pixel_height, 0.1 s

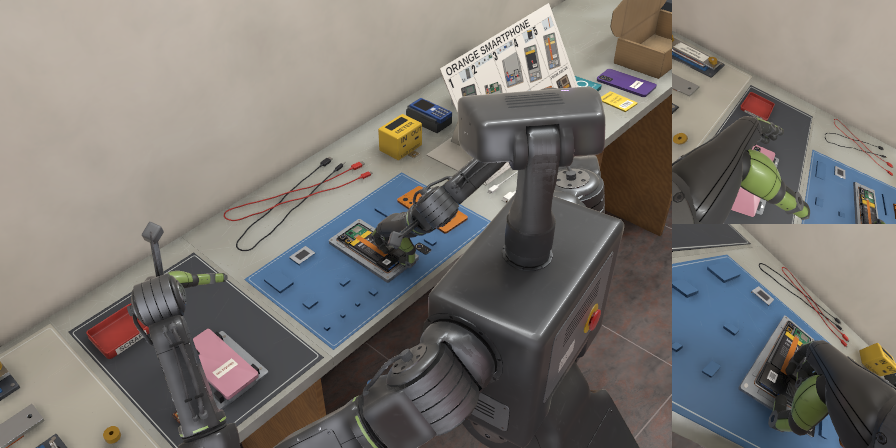R 34 1136 1168, 0 100 0, -70 0 71, 19, tips 16 23 106, 17 70 107, 6 44 64, -10 42 58, -22 41 52. L -323 920 918, 47 56 68, 88 -38 -29, 96, tips 15 12 123, 21 -106 124, 4 -106 125, -13 -107 122, -28 -104 102. Base. Camera 1148, -5 66 75, 100 8 0

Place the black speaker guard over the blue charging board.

R393258012500500500503t500498500i499503500m500500500r500500500l500500500 L194281229 B500500500
